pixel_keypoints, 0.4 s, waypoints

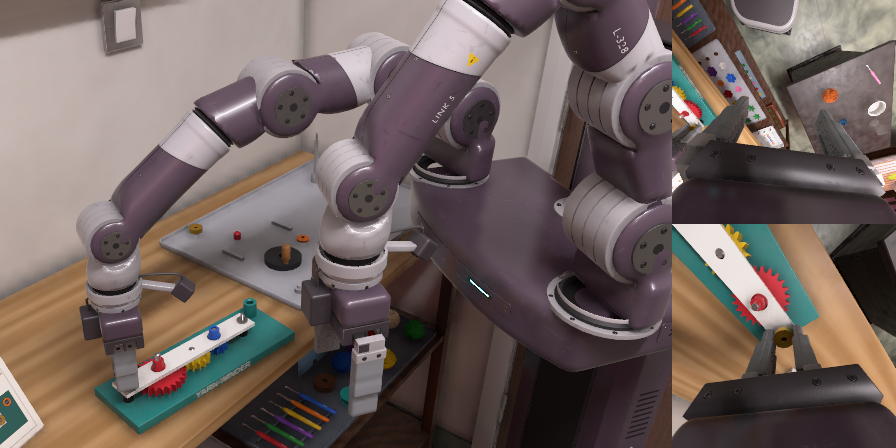R -291 206 998, -5 87 48, 39 46 -80, 27. L 9 156 772, -5 87 48, 36 47 -81, 94. Base. Camera 743, 5 -87 -48

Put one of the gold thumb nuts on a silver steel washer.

R281614500299710495281731505 L513576500 B500500500
